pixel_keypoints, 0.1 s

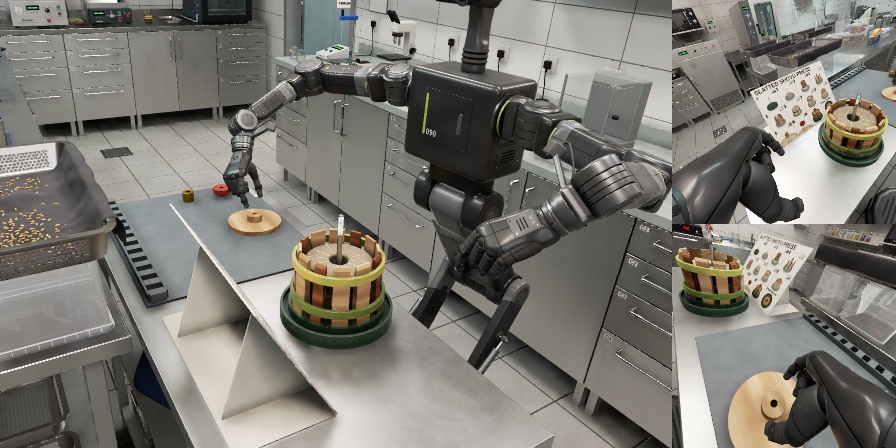R -236 -73 1582, 31 90 30, -37 40 -84, 42, tips 15 8 124, 15 86 125, 6 43 74, -10 40 66, -22 40 59. L 238 64 901, -14 62 77, 97 -6 23, 43, tips 15 -7 124, 15 -87 125, 6 -44 74, -10 -40 66, -22 -39 60. Base. Camera 741, 5 -89 -45

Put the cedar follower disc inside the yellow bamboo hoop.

R400401502422453504410467500t500500500i500500500m500500500r500500500l500500500 L672485503660553502627557503t500500500m500500500r500500499l500500500 B500499500
